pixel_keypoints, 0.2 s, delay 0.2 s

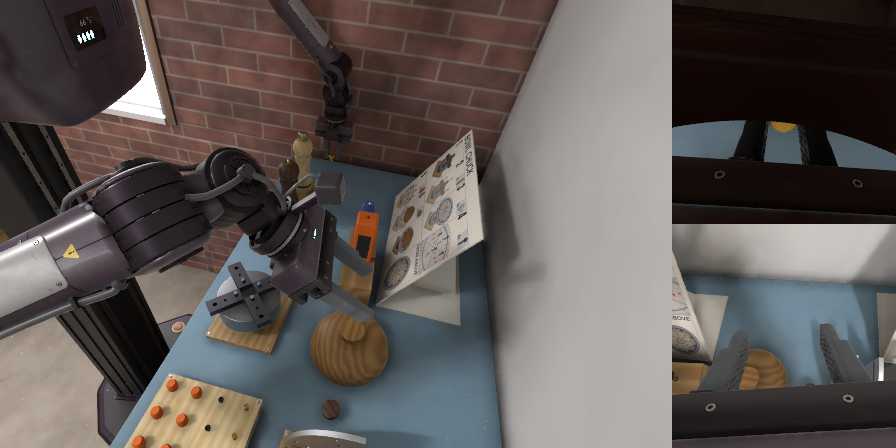R 33 82 451, 69 56 46, -6 67 -74, 60. L -12 -227 1169, -7 73 68, 97 20 -11, 24. Base. Camera 680, 8 -73 -67

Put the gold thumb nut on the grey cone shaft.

R454518499525559500524635500 L496318417499375425488373421 B500500500
